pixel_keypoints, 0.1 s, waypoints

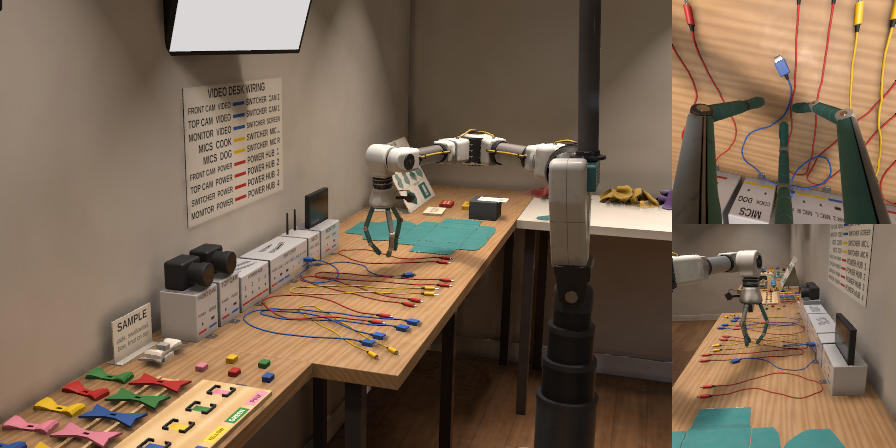R 151 83 2510, 6 95 32, -68 27 -68, 41, tips 0 -40 199, 17 10 200, -18 10 199. Base. Camera 717, 0 -98 -22

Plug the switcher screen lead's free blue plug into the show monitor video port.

R564499504571555494555558505i500500499m500501499 B500499500
